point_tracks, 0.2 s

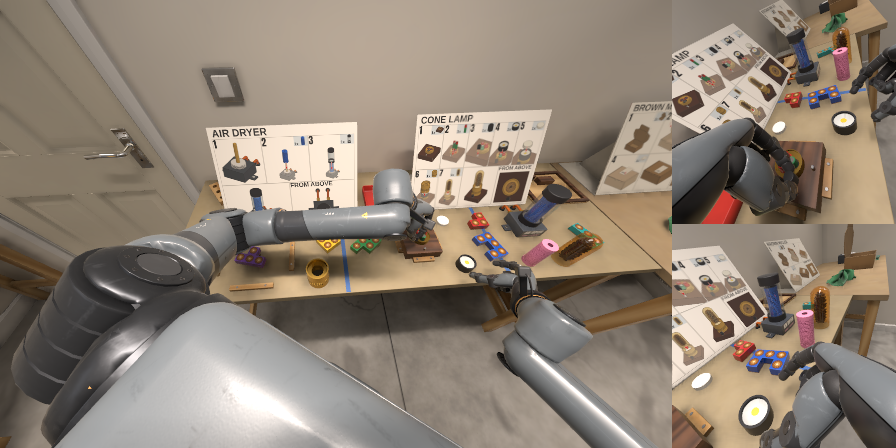R 394 123 581, -30 -7 95, 94 -20 28, 43, tips 17 6 123, 27 87 125, 6 44 75, -13 41 67. L 217 28 612, 10 72 68, -74 51 -44, 1, tips 17 -34 123, 25 -59 125, 6 -45 63, -14 -43 56. Base. Head 28 52. Camera 587, 0 -62 -79
0: (541.0, 285.9, 0.467)
1: (477.4, 273.7, 0.572)
2: (495.6, 267.4, 0.590)
3: (0.017, 0.006, 0.123)
4: (0.027, 0.087, 0.125)
5: (0.006, 0.044, 0.075)
6: (-0.013, 0.041, 0.067)
10: (422.0, 198.0, 0.530)
11: (412.4, 235.3, 0.607)
12: (416.9, 231.2, 0.616)
13: (0.017, -0.034, 0.123)
14: (0.025, -0.059, 0.125)
15: (0.006, -0.045, 0.063)
16: (-0.014, -0.043, 0.056)
base: (0.000, 0.000, 0.000)
head: (0.496, 0.905)

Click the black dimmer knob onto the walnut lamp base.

0: (541.1, 286.0, 0.467)
1: (477.5, 273.7, 0.572)
2: (495.6, 267.4, 0.590)
6: (-0.013, 0.040, 0.067)
10: (438.6, 206.1, 0.527)
11: (423.4, 240.2, 0.611)
12: (427.7, 236.4, 0.619)
13: (0.019, -0.044, 0.120)
14: (0.024, -0.049, 0.122)
16: (-0.013, -0.043, 0.056)
